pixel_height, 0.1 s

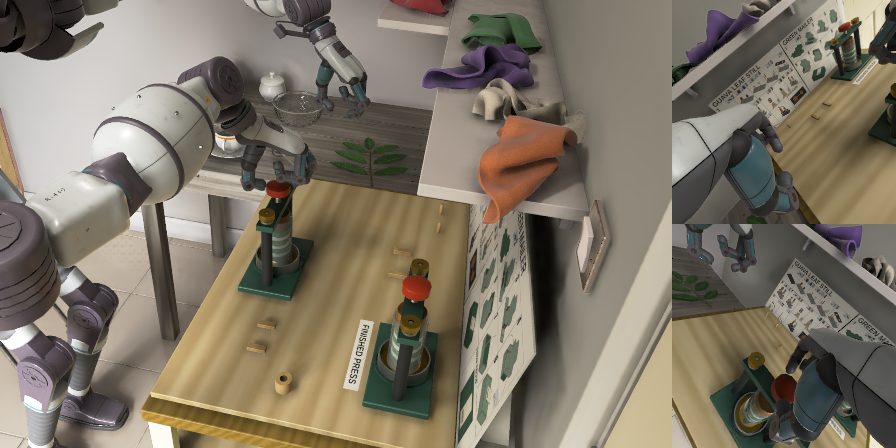R -75 633 985, -1 100 1, 97 0 23, 29, tips 23 25 133, 26 92 135, 8 56 87. L 46 610 1280, 1 100 -1, -84 1 54, 21, tips 25 -29 133, 25 -87 135, 9 -55 92. Base. Camera 841, 3 58 81, 100 -6 0

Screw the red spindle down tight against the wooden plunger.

R277188208500500500495t482504500i517495500m500500500 L340113231t500500500i501499500m500500500 B500500500
